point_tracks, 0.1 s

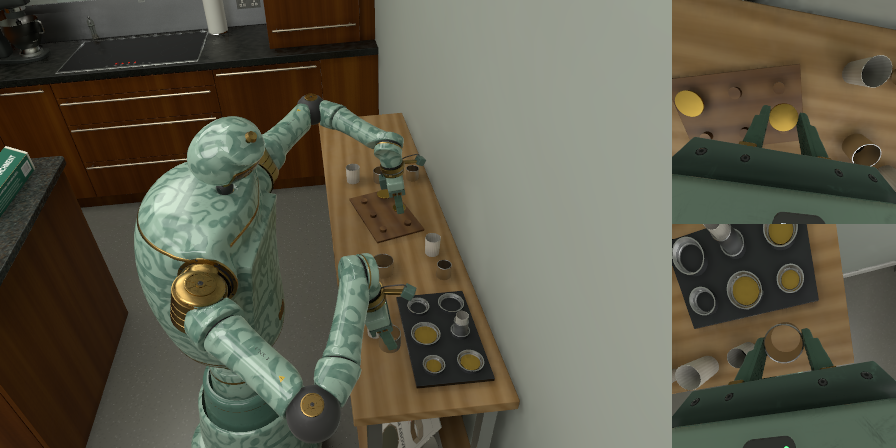R 120 249 1161, 36 71 60, 8 62 -78, 49. L 194 -58 1569, 22 76 61, 0 62 -78, 38. Base. Camera 1028, -6 -78 -62
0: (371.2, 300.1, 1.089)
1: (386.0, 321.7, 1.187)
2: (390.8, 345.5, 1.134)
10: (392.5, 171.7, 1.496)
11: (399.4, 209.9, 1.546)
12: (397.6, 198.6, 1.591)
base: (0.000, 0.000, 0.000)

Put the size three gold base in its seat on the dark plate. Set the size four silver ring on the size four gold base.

0: (389.4, 298.1, 1.080)
1: (403.5, 321.5, 1.174)
2: (408.3, 342.1, 1.128)
10: (394.4, 181.4, 1.456)
11: (400.6, 216.8, 1.519)
12: (400.3, 212.4, 1.536)
